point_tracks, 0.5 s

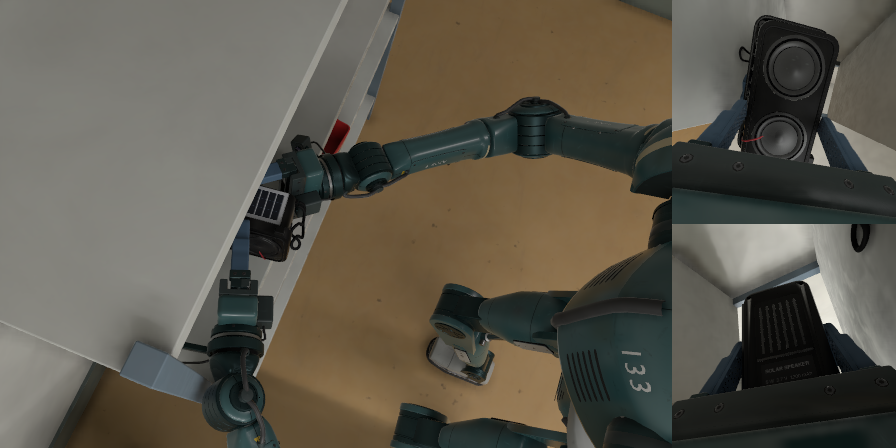R -141 -31 858, -91 27 -30, -14 50 86, 88. L -129 29 820, -3 -88 47, 16 -47 -87, 84. Camera 1805, 9 -32 -94
0: (313.5, 180.1, 0.894)
1: (234.9, 179.8, 0.812)
2: (235.3, 220.2, 0.904)
10: (235.7, 329.7, 0.763)
11: (240.5, 226.3, 0.775)
12: (238.8, 260.2, 0.865)

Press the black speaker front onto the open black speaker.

0: (327.3, 177.7, 0.894)
1: (249.3, 179.0, 0.817)
2: (249.3, 216.5, 0.901)
10: (248.9, 326.5, 0.765)
11: (252.9, 225.2, 0.781)
12: (250.0, 256.6, 0.863)
